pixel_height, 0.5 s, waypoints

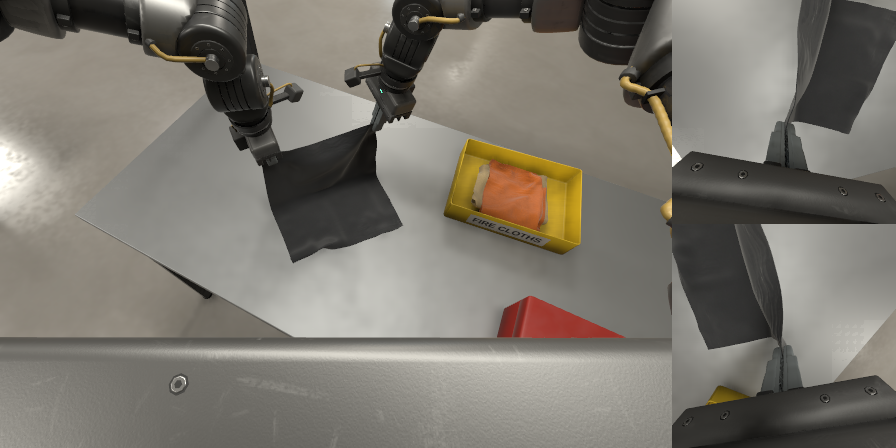R 91 490 528, -15 98 13, -39 -18 90, 2. L -136 490 430, 3 98 20, 39 17 -91, 2. Base. Head 0 61. Camera 672, 0 87 48, 100 0 0

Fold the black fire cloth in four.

R375128167502505500498 L268158167502504502498 B500500500
